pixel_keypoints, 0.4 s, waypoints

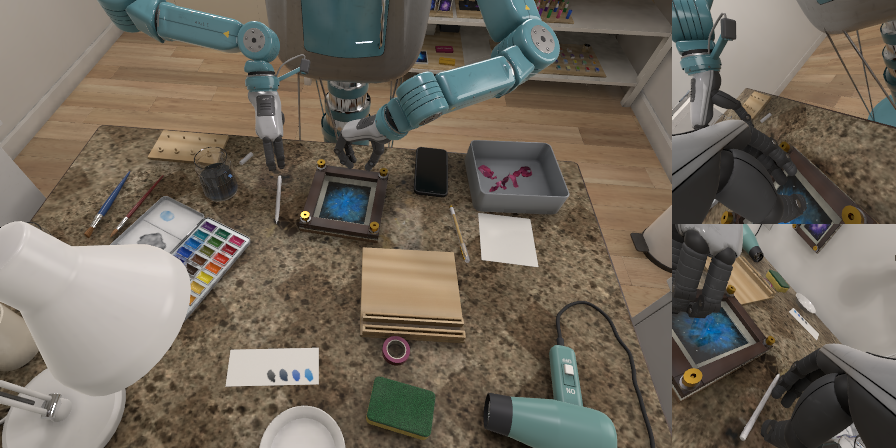R -125 -142 850, 0 61 79, 6 79 -61, 25, tips 15 27 124, 24 67 125, 6 67 125. L 51 -128 840, 0 60 80, 92 31 -24, 22, tips 15 -29 124, 24 -65 126, 6 -65 125. Base. Camera 672, 0 -60 -80

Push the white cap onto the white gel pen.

R408315560411373552423391558t500500500i500500500m500500500 L475351489489422494467418487t500500500i500500500m500500500 B500500500
